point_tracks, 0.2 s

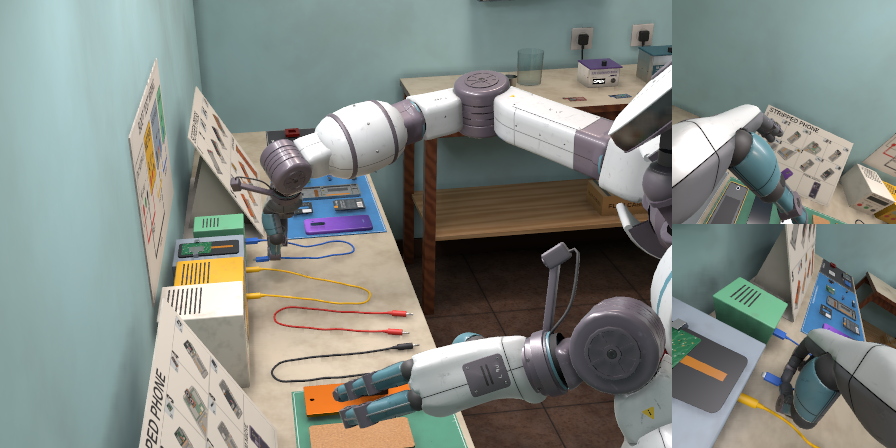R -132 77 1843, -3 98 22, -5 -22 97, 0, tips 24 48 133, 28 66 136, 9 56 79. L 75 174 963, -40 23 89, 86 -25 45, 119, tips 21 14 152, 30 -130 154, 6 -130 154. Base. Camera 891, -3 -90 -42
0: (274.5, 204.2, 1.817)
1: (273.8, 260.0, 1.834)
2: (273.9, 257.6, 1.853)
3: (0.024, 0.048, 0.133)
4: (0.028, 0.066, 0.136)
5: (0.009, 0.056, 0.079)
10: (457.8, 369.3, 0.856)
11: (450.5, 358.2, 0.994)
12: (349.0, 398.9, 0.931)
13: (0.021, 0.014, 0.152)
14: (0.030, -0.130, 0.154)
15: (0.006, -0.130, 0.154)
base: (0.000, 0.000, 0.000)

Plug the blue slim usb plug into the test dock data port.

0: (269.9, 204.7, 1.816)
1: (269.1, 260.4, 1.833)
2: (269.3, 258.0, 1.852)
3: (0.025, 0.056, 0.129)
4: (0.030, 0.057, 0.131)
5: (0.009, 0.056, 0.078)
10: (458.0, 369.3, 0.856)
11: (450.6, 358.1, 0.994)
12: (349.2, 398.7, 0.931)
